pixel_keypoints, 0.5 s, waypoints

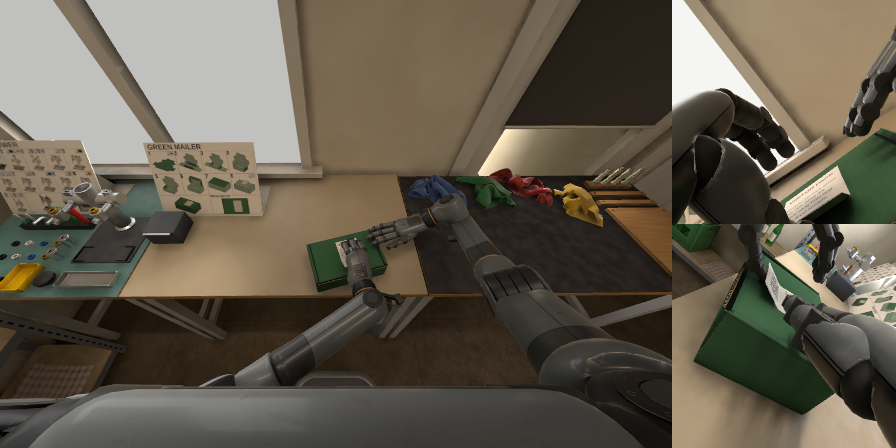R 213 73 806, -23 61 76, -97 -7 -24, 29, tips 58 103 74, 33 143 96, 6 153 101, -22 144 97. L 61 99 726, -16 -11 98, 14 98 13, 54, tips 17 -9 122, 27 -80 125, 6 -80 124, -16 -80 121. Base. Head 0 52. Camera 1548, 0 -61 -79

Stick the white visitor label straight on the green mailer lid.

R570502503559532501550531504t500499500i500499500r500499501 L528560500519557500516529501t499496500i500500500m500500500r500500500 B500500500 E500500
